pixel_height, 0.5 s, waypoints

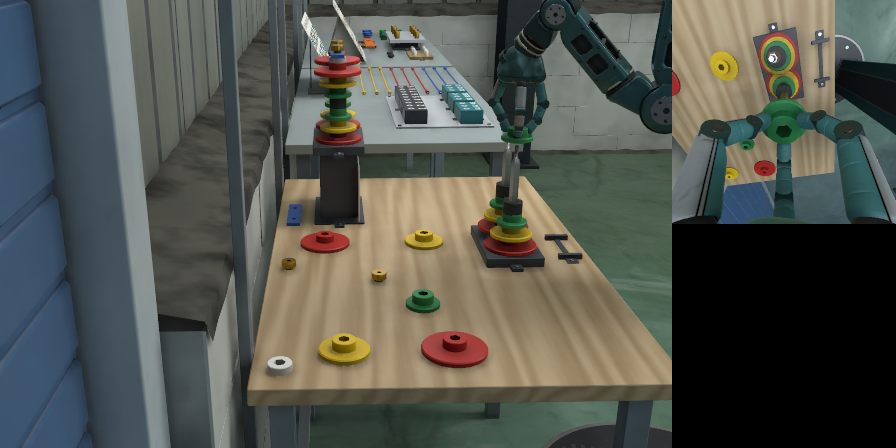R 362 368 1554, 0 100 -1, 76 -1 -65, 33, tips 0 -26 152, 22 13 152, -21 12 152. Base. Camera 650, 0 35 94, 100 1 0

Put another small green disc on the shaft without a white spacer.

R517135264500501500485t500508497i490492495m509494496 B500500500
